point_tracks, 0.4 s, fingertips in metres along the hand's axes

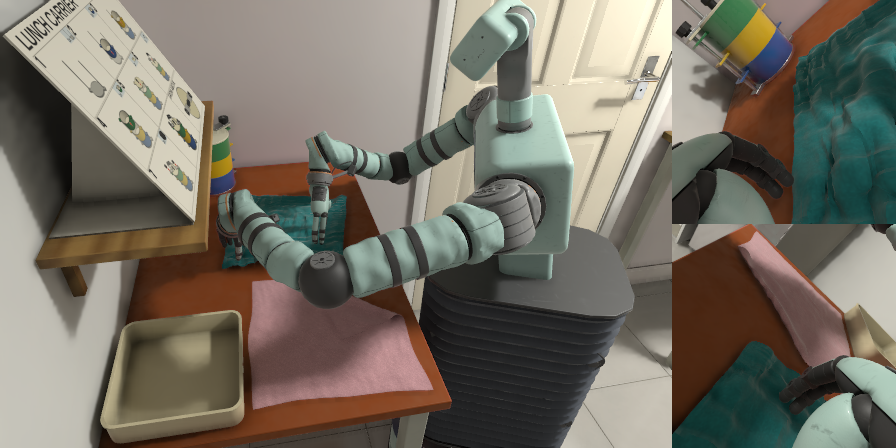R -35 17 1189, 0 81 58, -13 58 -81, 66, tips 13 0 104, 18 79 105, 3 78 105. L -243 58 1119, -2 79 61, 56 52 -65, 45, tips 12 -10 104, 18 -68 105, 4 -69 105. Base. Camera 753, 1 -80 -59
0: (320.4, 188.8, 1.120)
1: (323.6, 220.0, 1.224)
2: (318.4, 240.1, 1.155)
3 thumb: (0.013, 0.000, 0.104)
4 index: (0.018, 0.079, 0.105)
5 middle: (0.003, 0.078, 0.105)
10: (226.2, 206.5, 1.046)
11: (238.0, 255.6, 1.098)
12: (226.4, 240.3, 1.140)
13 thumb: (0.012, -0.010, 0.104)
14 index: (0.018, -0.068, 0.105)
15 middle: (0.004, -0.069, 0.105)
base: (0.000, 0.000, 0.000)

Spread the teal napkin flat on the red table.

0: (316.2, 201.4, 1.094)
1: (319.7, 232.3, 1.199)
2: (314.0, 253.7, 1.129)
4 index: (0.017, 0.079, 0.105)
10: (225.2, 208.6, 1.066)
11: (236.1, 257.2, 1.116)
12: (226.3, 241.7, 1.160)
13 thumb: (0.013, -0.011, 0.104)
